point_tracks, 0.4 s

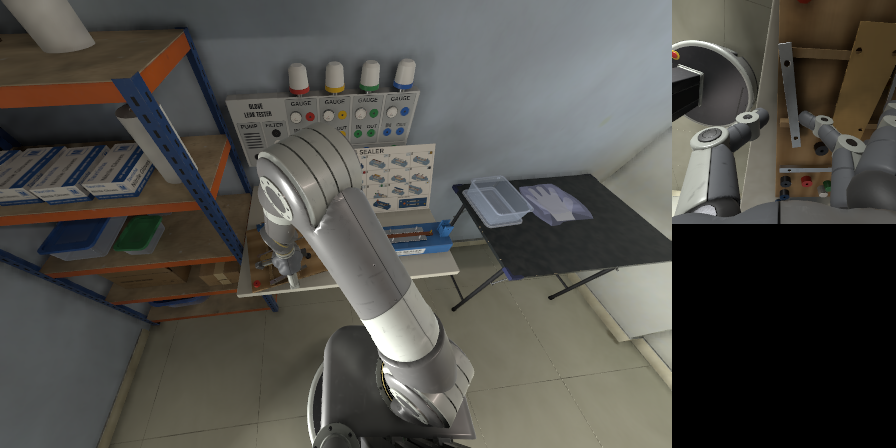R -164 189 868, -2 59 81, -31 -77 55, 40, tips 0 -33 176, 30 125 157, 0 31 178, -30 123 158. Base. Camera 1683, 0 -61 -79
0: (287.0, 258.2, 0.771)
1: (293.5, 280.0, 0.852)
2: (290.3, 265.9, 0.885)
3: (0.000, -0.033, 0.176)
4: (0.030, 0.125, 0.157)
5: (0.000, 0.031, 0.178)
6: (-0.030, 0.123, 0.158)
base: (0.000, 0.000, 0.000)

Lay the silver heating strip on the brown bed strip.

0: (285.8, 253.1, 0.748)
1: (292.6, 276.2, 0.829)
2: (289.4, 261.8, 0.862)
5: (0.000, 0.030, 0.178)
6: (-0.030, 0.126, 0.155)
